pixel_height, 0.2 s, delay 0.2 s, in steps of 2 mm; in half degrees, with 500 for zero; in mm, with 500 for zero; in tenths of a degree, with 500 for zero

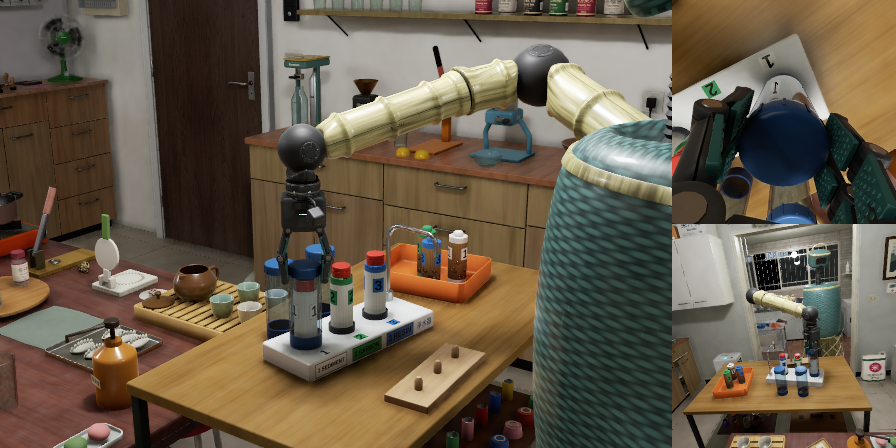R -63 537 1451, 0 100 -1, -100 0 -5, 60. Base. Camera 1616, 0 29 96, 100 1 0

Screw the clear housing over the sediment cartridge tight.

R304270539501597498490 B500500500
